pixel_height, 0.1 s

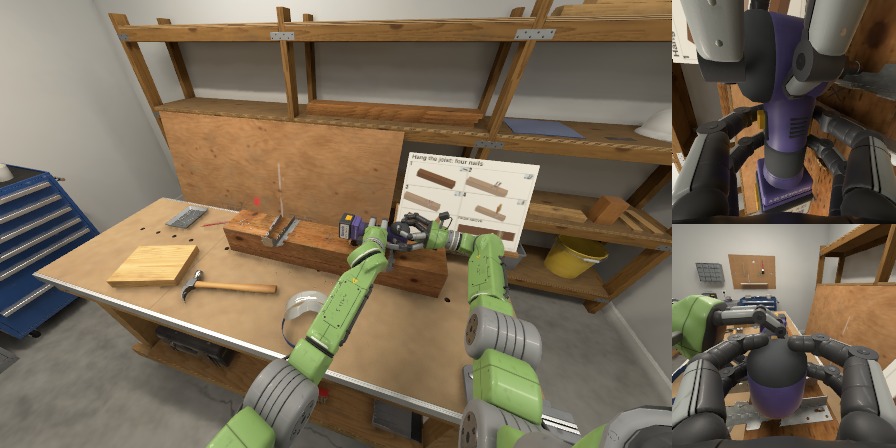R 202 465 581, -91 1 42, 42 -3 91, 18, tips 19 -23 134, 18 12 127, -18 29 132, -18 -44 138. L 145 496 593, 28 37 89, -7 93 -36, 45, tips 19 36 146, 18 -24 146, -18 -26 146, -18 31 145. Base. Camera 707, 0 62 79, 100 0 0

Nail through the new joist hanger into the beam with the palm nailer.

R396232214499500499485t499501500i500497498m500484493r500531491 L378230209501500498485t500471492i500536482m500537482r500458482 B500500500
